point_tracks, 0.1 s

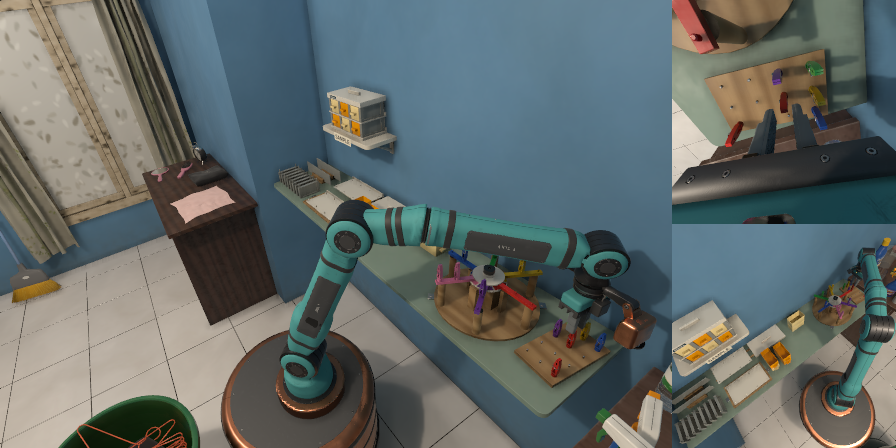R 594 251 919, 11 83 55, 90 -31 29, 22. Base. Camera 1718, -11 -83 -55
0: (587.8, 288.8, 0.853)
1: (568.9, 327.6, 0.913)
2: (581.0, 321.0, 0.925)
base: (0.000, 0.000, 0.000)

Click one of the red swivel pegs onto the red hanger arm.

0: (587.3, 290.0, 0.855)
1: (568.4, 328.7, 0.915)
2: (580.6, 322.0, 0.927)
